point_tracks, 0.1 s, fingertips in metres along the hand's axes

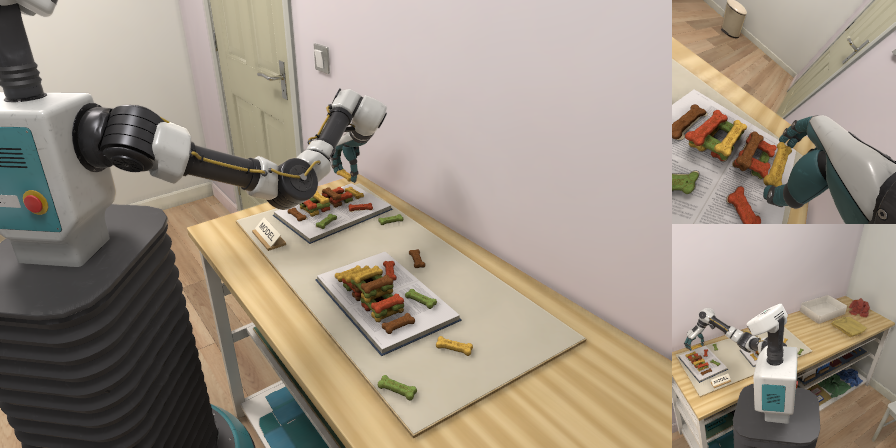R 28 -146 1465, 5 86 50, -53 -41 75, 65, tips 16 6 124, 24 85 126, 6 86 125, -10 43 56, -22 42 51. Base. Camera 734, -5 -86 -51
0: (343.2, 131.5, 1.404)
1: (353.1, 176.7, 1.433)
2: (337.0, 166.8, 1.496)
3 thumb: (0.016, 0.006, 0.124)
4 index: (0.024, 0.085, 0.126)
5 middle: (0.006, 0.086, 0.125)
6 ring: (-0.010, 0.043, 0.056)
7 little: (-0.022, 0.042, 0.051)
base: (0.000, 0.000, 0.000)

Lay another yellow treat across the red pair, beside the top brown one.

0: (343.3, 131.5, 1.405)
1: (351.6, 175.8, 1.439)
2: (338.4, 167.6, 1.491)
3 thumb: (0.018, 0.020, 0.124)
4 index: (0.023, 0.074, 0.125)
5 middle: (0.006, 0.085, 0.125)
7 little: (-0.021, 0.042, 0.051)
base: (0.000, -0.002, 0.016)
